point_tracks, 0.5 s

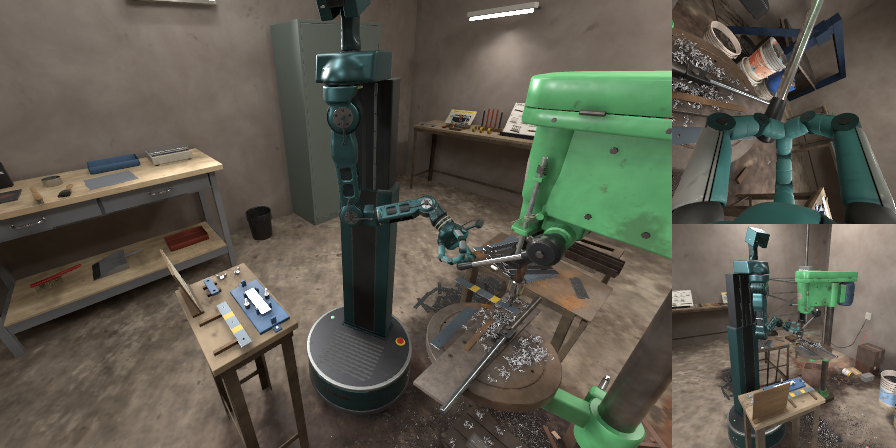R 376 113 900, -3 64 -77, -89 -36 -27, 0, tips 0 -6 132, 7 4 132, -6 4 133. Base. Camera 1503, -4 -88 -47
0: (450.5, 233.9, 0.992)
1: (463.9, 262.0, 0.903)
2: (458.7, 259.9, 0.897)
3: (0.000, -0.006, 0.132)
4: (0.007, 0.004, 0.132)
5: (-0.006, 0.004, 0.133)
base: (0.000, 0.000, 0.000)

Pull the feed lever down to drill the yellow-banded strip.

0: (451.8, 236.7, 0.991)
1: (466.7, 265.9, 0.904)
2: (458.3, 262.4, 0.895)
3: (0.000, -0.014, 0.136)
4: (0.013, 0.007, 0.137)
5: (-0.013, 0.007, 0.137)
